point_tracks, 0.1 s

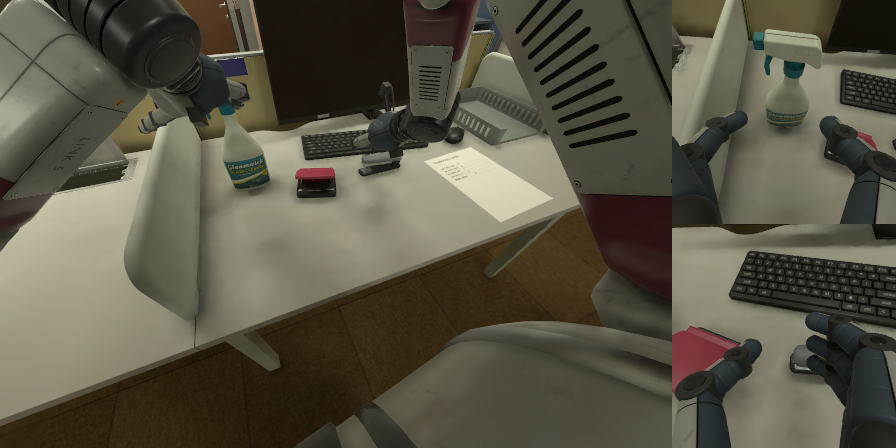R 78 -221 598, -38 -14 91, 88 -35 31, 41, tips 0 -30 145, 23 28 147, 0 29 147, -23 29 147. L -219 -204 388, -27 -21 94, 94 -25 22, 68, tips 0 43 145, 23 -103 129, 0 -42 146, -23 -103 129. Camera 429, 0 -65 -76
0: (391.6, 129.5, 0.488)
1: (354.4, 143.1, 0.588)
2: (373.6, 137.6, 0.607)
3: (0.000, -0.030, 0.145)
4: (0.023, 0.028, 0.147)
5: (0.000, 0.029, 0.147)
6: (-0.023, 0.029, 0.147)
10: (183.0, 76.6, 0.275)
11: (234.8, 101.5, 0.397)
12: (180.8, 108.7, 0.378)
13: (0.000, 0.043, 0.145)
14: (0.023, -0.103, 0.129)
15: (0.000, -0.042, 0.146)
16: (-0.023, -0.103, 0.129)

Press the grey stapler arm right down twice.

0: (385.7, 134.8, 0.513)
1: (351.1, 147.0, 0.613)
2: (369.6, 141.6, 0.632)
3: (0.000, -0.031, 0.145)
5: (0.000, 0.028, 0.147)
10: (183.4, 77.0, 0.276)
11: (234.8, 101.8, 0.398)
12: (181.2, 108.9, 0.379)
13: (0.000, 0.043, 0.144)
